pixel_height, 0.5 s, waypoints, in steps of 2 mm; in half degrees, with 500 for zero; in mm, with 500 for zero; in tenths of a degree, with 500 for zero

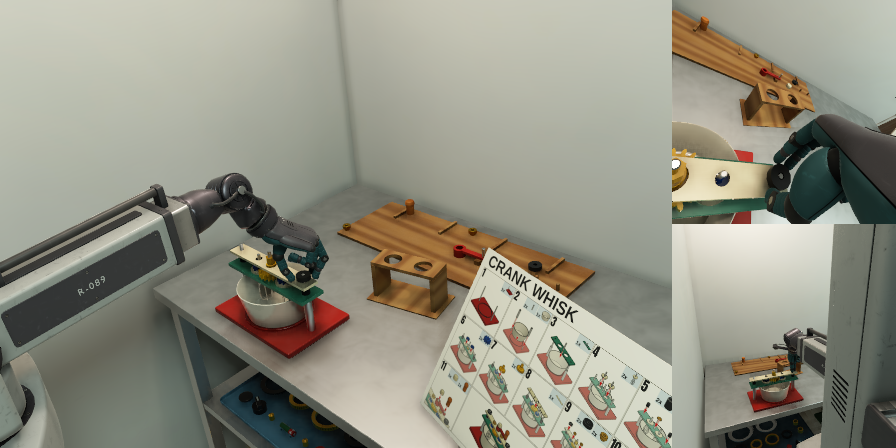R -145 689 1112, -1 100 -1, 98 1 22, 30, tips 14 24 122, 24 67 123, 6 70 124, -8 29 66, -17 31 56. Base. Camera 1701, -5 47 88, 99 11 0

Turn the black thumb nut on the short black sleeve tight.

R301271506501378500501t501501500i500502500m500500499r499502511l500501512 B500500500
